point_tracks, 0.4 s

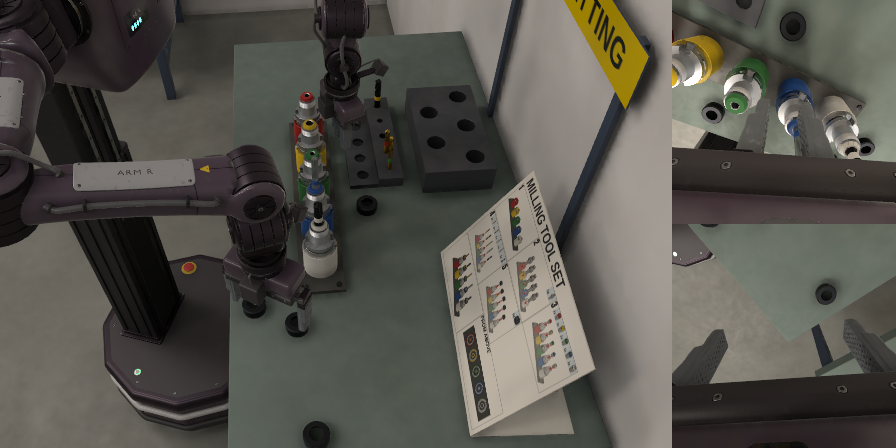R -103 130 1009, 0 63 78, 90 35 -28, 110. L 12 -180 1343, 1 63 78, 43 70 -57, 26. Base. Camera 1174, -1 -63 -78
0: (262.4, 261.2, 0.915)
1: (233.5, 290.6, 1.027)
2: (305.8, 322.4, 0.990)
10: (340.8, 90.9, 1.250)
11: (345.7, 143.5, 1.330)
12: (336.0, 129.6, 1.357)
base: (0.000, 0.000, 0.000)

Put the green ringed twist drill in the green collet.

0: (262.3, 261.5, 0.915)
1: (233.5, 290.8, 1.027)
2: (305.8, 322.6, 0.990)
10: (371.9, 87.7, 1.327)
11: (372.9, 138.1, 1.406)
12: (367.1, 123.9, 1.434)
